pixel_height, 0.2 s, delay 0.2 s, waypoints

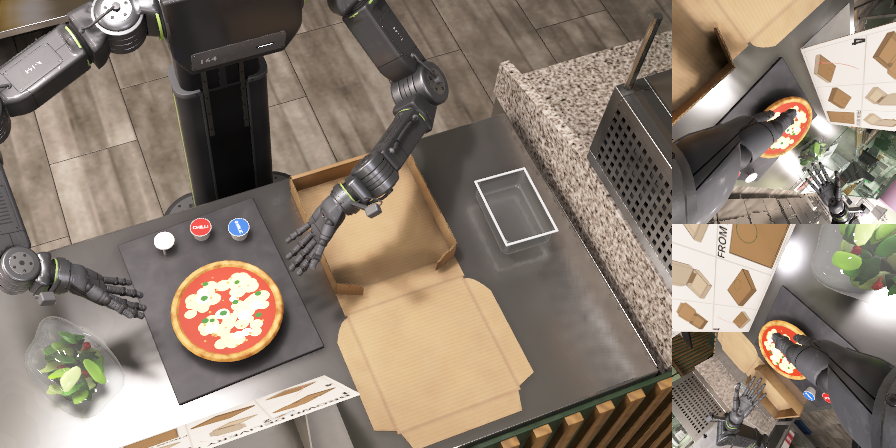R -324 1518 817, 95 -15 27, 20 97 -16, 38, tips 57 74 73, 28 120 82, 4 129 86, -19 118 86, -41 101 73. L -53 1540 913, -88 -17 -44, 8 -97 22, 38, tips 58 -74 73, 28 -120 82, 5 -129 86, -19 -121 82, -40 -100 75. Base. Camera 1736, 2 85 53, 100 -2 0

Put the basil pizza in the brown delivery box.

R148300168505500497499t500500500i500500500r500502497l500501499 L286255167500500500499t500500501i500500500m500500500r500500500l500498497 B500500500
